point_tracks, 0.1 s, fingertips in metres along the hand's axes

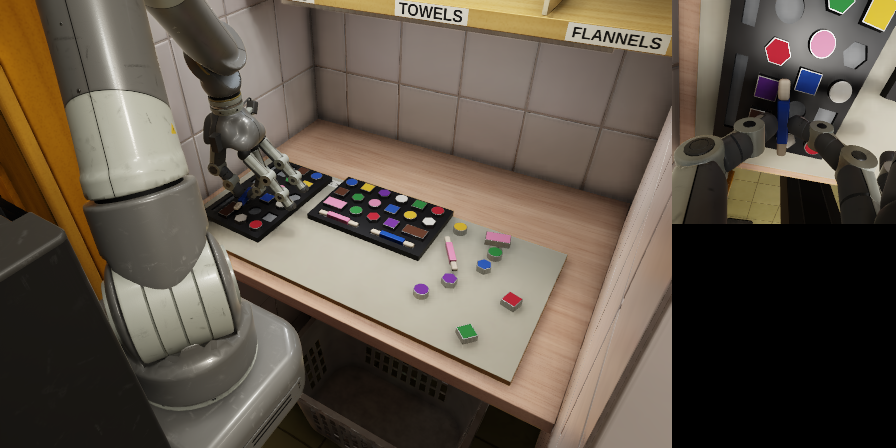R -184 -71 1019, 7 79 61, 93 16 -32, 8, tips 0 -18 176, 30 114 165, 0 14 178, -30 114 166. Camera 647, -4 -78 -63
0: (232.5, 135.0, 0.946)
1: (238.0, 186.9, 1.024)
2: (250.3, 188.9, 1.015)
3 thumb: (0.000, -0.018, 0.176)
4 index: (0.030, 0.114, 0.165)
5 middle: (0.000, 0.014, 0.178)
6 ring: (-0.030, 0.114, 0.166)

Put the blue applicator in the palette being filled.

0: (219.8, 133.3, 0.970)
1: (227.9, 184.1, 1.047)
2: (235.4, 186.2, 1.039)
3 thumb: (0.000, -0.015, 0.175)
4 index: (0.030, 0.114, 0.166)
5 middle: (0.000, 0.010, 0.176)
6 ring: (-0.030, 0.114, 0.165)
